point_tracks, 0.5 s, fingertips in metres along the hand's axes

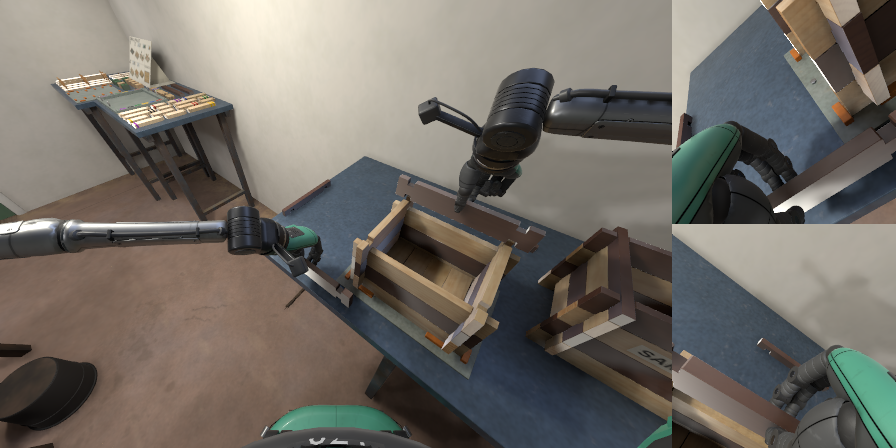R 247 -41 446, -3 72 70, 66 -51 55, 9, tips 15 34 124, 24 57 125, 6 58 125, -9 40 59, -20 38 54. L -70 98 552, -1 70 71, -64 54 -55, 17, tips 15 -30 124, 23 -63 125, 6 -62 125, -10 -40 66, -21 -39 60. Base. Head 0 41. Camera 502, 0 -70 -71
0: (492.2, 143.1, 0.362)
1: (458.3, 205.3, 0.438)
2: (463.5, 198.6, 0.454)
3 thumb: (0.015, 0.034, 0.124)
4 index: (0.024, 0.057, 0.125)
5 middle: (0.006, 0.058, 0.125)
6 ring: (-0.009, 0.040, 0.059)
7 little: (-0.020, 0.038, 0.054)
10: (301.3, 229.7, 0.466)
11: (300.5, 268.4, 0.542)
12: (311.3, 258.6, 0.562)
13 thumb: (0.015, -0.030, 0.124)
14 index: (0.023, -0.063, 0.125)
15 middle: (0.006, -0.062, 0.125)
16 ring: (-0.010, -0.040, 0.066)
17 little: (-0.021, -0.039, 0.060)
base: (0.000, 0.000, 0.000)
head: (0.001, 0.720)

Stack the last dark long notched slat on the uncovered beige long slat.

0: (485.5, 156.6, 0.379)
1: (454.8, 213.3, 0.457)
2: (458.4, 208.6, 0.468)
3 thumb: (0.017, 0.054, 0.116)
4 index: (0.022, 0.047, 0.121)
5 middle: (0.005, 0.049, 0.120)
6 ring: (-0.010, 0.040, 0.059)
7 little: (-0.020, 0.039, 0.054)
10: (301.5, 230.7, 0.469)
11: (303.2, 266.7, 0.549)
12: (309.0, 261.4, 0.560)
13 thumb: (0.015, -0.037, 0.123)
14 index: (0.023, -0.057, 0.125)
15 middle: (0.006, -0.056, 0.124)
head: (0.000, 0.718)
